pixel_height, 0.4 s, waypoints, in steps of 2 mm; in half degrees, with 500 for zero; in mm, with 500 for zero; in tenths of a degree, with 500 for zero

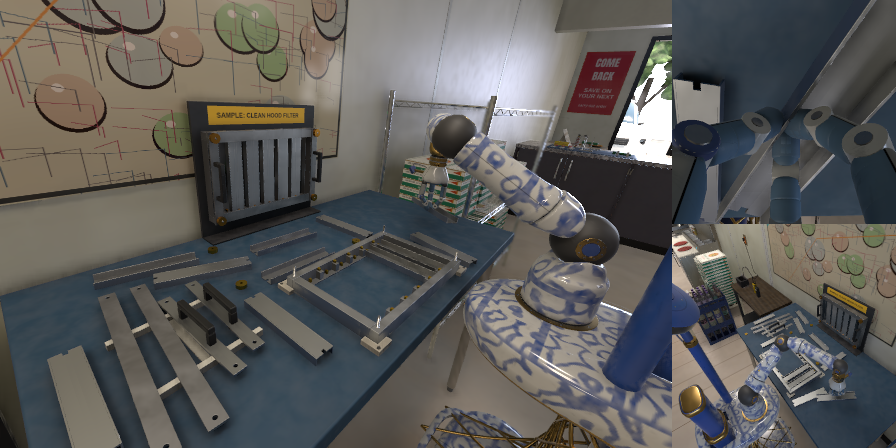R 358 343 1026, 0 100 1, 96 0 29, 0, tips 0 -9 146, 6 4 146, -5 4 146. Base. Camera 1301, 3 39 92, 100 -7 0

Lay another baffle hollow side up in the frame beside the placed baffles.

R429204482499500499512t500517490i480488485m520486484 B500500500
